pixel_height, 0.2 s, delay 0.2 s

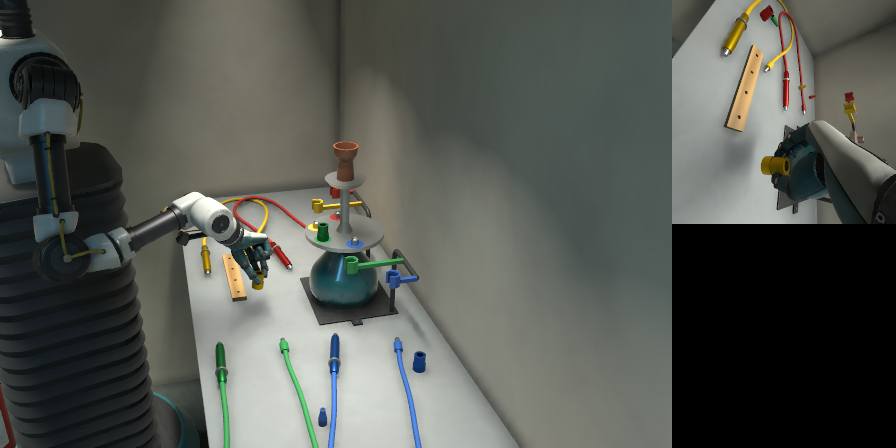R -178 824 1385, 40 91 -15, 21 7 98, 16, tips 14 29 124, 25 61 126, 6 59 125, -9 41 58, -21 41 53. Base. Camera 922, 0 44 90, 100 -1 0

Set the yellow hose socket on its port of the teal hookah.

R281238173497496522485t502521493i498488496m500491496r499501498l500501498 B500500500
